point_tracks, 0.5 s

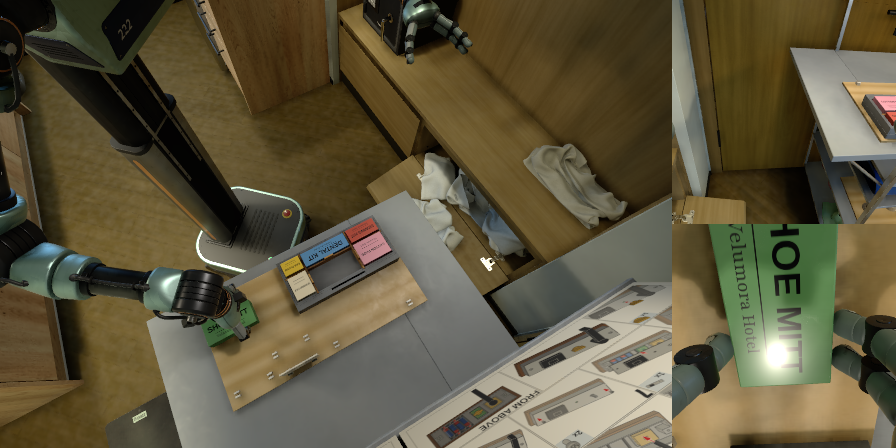R -224 213 776, 4 40 91, -47 -80 37, 56, tips 0 -38 145, 12 35 147, -12 35 147. L 246 -416 800, 32 93 -20, -94 29 -16, 126, tips 0 75 145, 12 -74 147, -12 -74 147. Base. Camera 830, -4 -40 -91
0: (221.6, 304.9, 0.667)
1: (245.4, 328.8, 0.762)
2: (233.7, 299.6, 0.791)
3: (0.000, -0.038, 0.145)
4: (0.012, 0.035, 0.147)
5: (-0.012, 0.035, 0.147)
10: (418.5, 10.7, 0.823)
11: (409.4, 56.9, 0.788)
12: (463.5, 44.3, 0.811)
13: (0.000, 0.075, 0.145)
14: (0.012, -0.074, 0.147)
15: (-0.012, -0.074, 0.147)
base: (0.000, 0.000, 0.000)

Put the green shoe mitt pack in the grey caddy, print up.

0: (221.7, 304.8, 0.666)
1: (244.1, 325.1, 0.765)
2: (235.2, 302.9, 0.787)
3: (0.000, -0.021, 0.143)
4: (0.012, 0.023, 0.145)
5: (-0.012, 0.023, 0.145)
10: (418.5, 10.7, 0.823)
11: (409.5, 57.0, 0.788)
12: (463.6, 44.3, 0.811)
